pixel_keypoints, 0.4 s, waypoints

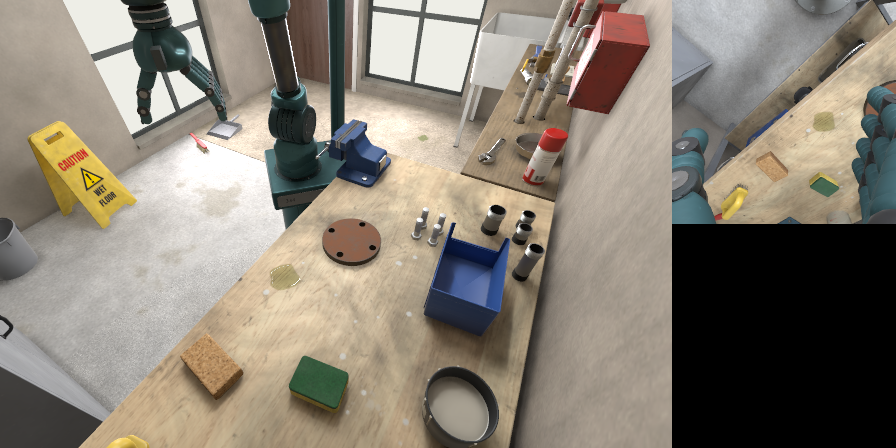R -299 -225 651, 1 70 71, 96 -21 19, 125, tips 0 -73 145, 35 70 147, 12 70 147, -12 70 147, -35 70 147. Camera 650, -1 -70 -71

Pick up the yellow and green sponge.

R345285470334391464395369480t500514499i500483499m500483499r500483499l500483499
